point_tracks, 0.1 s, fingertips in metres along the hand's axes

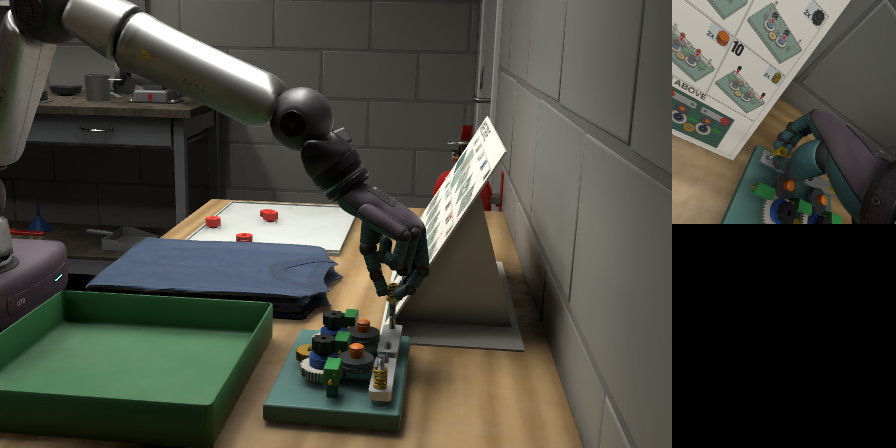R 70 78 1018, -1 97 25, 98 6 -19, 7, tips 15 36 124, 24 57 125, 6 57 125, -10 43 56, -22 42 51. Base. Camera 412, 2 -97 -24
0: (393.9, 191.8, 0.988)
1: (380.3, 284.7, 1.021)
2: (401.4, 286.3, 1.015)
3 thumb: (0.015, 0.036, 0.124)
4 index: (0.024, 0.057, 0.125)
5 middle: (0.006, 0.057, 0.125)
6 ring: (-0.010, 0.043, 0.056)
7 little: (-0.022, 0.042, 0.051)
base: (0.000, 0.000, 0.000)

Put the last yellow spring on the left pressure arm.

0: (393.8, 194.8, 0.989)
1: (382.9, 287.7, 1.020)
2: (398.7, 289.0, 1.016)
3 thumb: (0.016, 0.044, 0.122)
4 index: (0.023, 0.052, 0.124)
5 middle: (0.006, 0.053, 0.123)
6 ring: (-0.011, 0.042, 0.056)
7 little: (-0.022, 0.042, 0.050)
